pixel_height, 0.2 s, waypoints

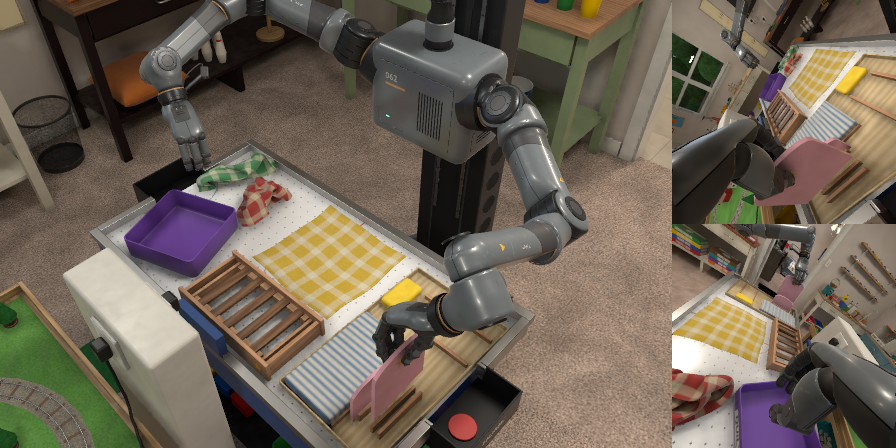R -352 866 1144, 1 100 0, 41 0 -91, 24, tips 17 26 123, 25 67 125, 6 67 124, -14 67 121. L 76 873 596, -21 95 -21, 70 -1 -72, 2, tips 16 -38 123, 24 -57 125, 6 -57 124, -13 -56 121. Base. Camera 1070, -3 69 72, 100 4 0

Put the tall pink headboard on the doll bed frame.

R199157204500500500499t500500500i500500500m500500500r500500500 L380328235500499500498t505470485i499517492m500508496r500504499
